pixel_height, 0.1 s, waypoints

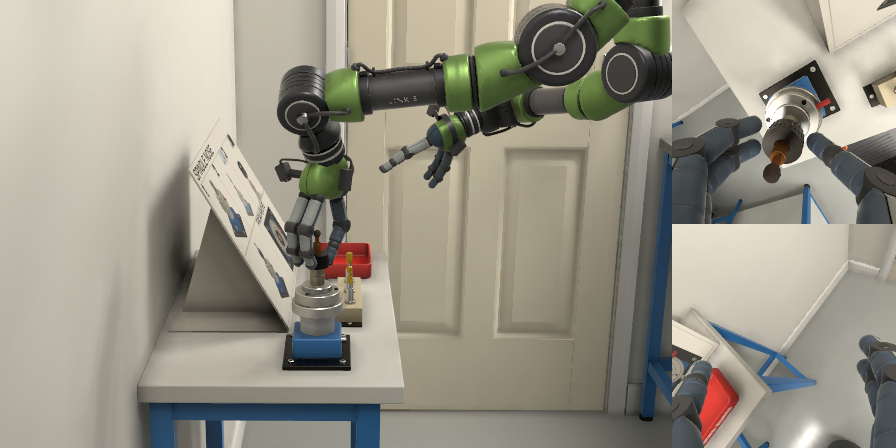R 152 488 2017, -62 74 27, 67 32 67, 126, tips 0 -75 146, 12 74 147, -12 74 147. L -26 470 1426, -11 98 -15, 58 18 79, 40, tips 0 29 145, 12 -28 146, -12 -28 146. Base. Camera 626, 0 28 96, 100 0 0

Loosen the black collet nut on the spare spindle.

R409172139500500500500 L317254157500620499501t500500500i500500500m500500500 B500499500
